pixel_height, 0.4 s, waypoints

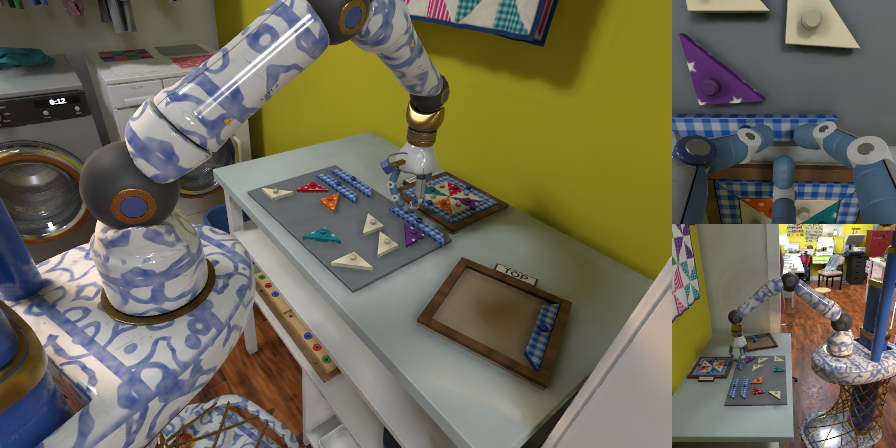R 187 469 765, 0 100 -1, -12 1 99, 20, tips 0 -18 146, 15 9 146, -16 9 147. Base. Camera 520, 2 57 82, 100 -4 0

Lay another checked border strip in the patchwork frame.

R422208054500500500499t500500500i500501500m500500500 B500500500
